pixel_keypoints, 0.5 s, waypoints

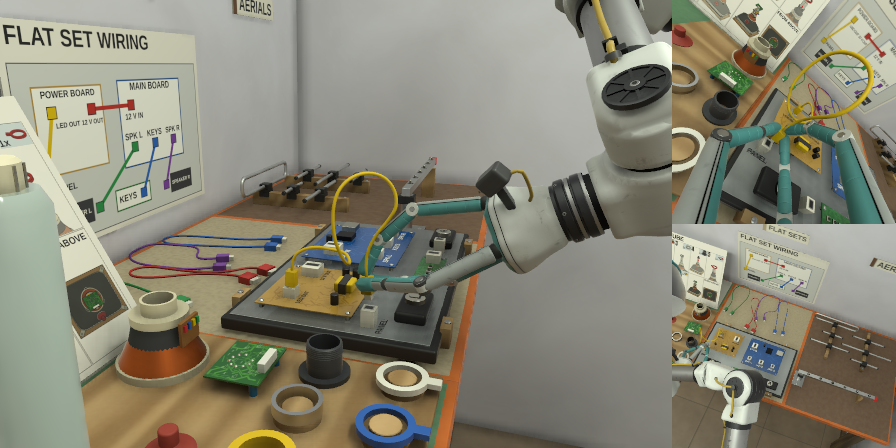R 38 57 583, -83 33 45, 28 -46 84, 6, tips 0 -11 202, 6 4 200, -8 5 200. Base. Camera 1042, 1 -96 -29

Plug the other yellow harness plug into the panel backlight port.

R639544498531600498537576503t500521492i495490497m511482492 B500500500
